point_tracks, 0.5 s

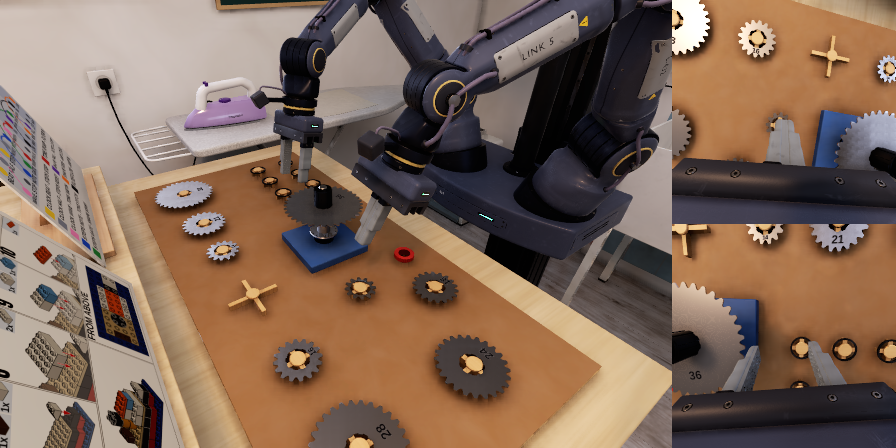R -89 -110 797, -12 92 38, -64 -36 68, 56. L 44 17 567, -37 82 43, -60 -56 57, 0. Base. Camera 482, 0 -83 -56
0: (297.7, 113.2, 0.751)
1: (303.4, 176.2, 0.771)
2: (283.4, 166.6, 0.823)
10: (399.1, 163.7, 0.515)
11: (359.9, 230.7, 0.573)
12: (368.4, 238.4, 0.561)
base: (0.000, 0.000, 0.000)

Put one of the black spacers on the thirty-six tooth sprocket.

0: (293.7, 140.6, 0.787)
1: (304.8, 197.9, 0.827)
2: (288.3, 184.6, 0.879)
10: (410.8, 179.8, 0.469)
11: (365.3, 250.4, 0.526)
12: (374.2, 259.5, 0.514)
